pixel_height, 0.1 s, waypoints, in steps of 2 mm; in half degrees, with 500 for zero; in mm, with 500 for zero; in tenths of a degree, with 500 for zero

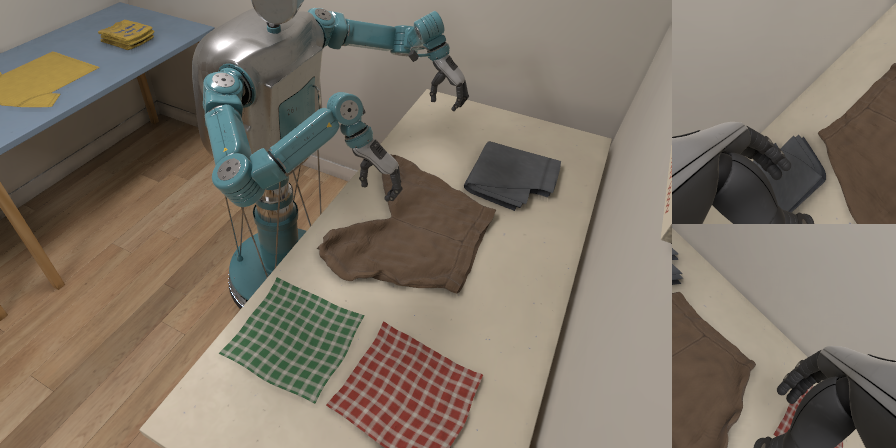R 105 769 894, -8 100 5, 87 9 -49, 52, tips 15 13 124, 21 80 125, 4 80 125. L 332 770 1295, -8 100 4, -87 -9 49, 52, tips 15 -13 124, 21 -81 126, 4 -80 126. Base. Camera 1852, 0 71 71, 100 0 0

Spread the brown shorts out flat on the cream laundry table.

R377187542499500499499t500500500i500500500m500500500 L444101541500500500501t500501501i500500500m500500500 B528484499
